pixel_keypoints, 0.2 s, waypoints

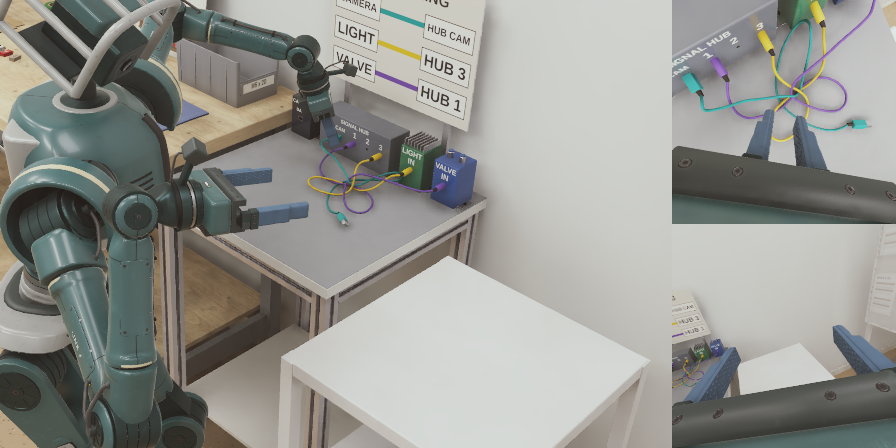R -75 -43 1354, 89 -13 44, 45 42 -79, 110. L -6 -191 2192, 29 80 52, 9 52 -85, 24. Base. Camera 1100, 6 -85 -52

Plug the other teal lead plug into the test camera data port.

R361467500 L483311489496393484501380484 B500500500
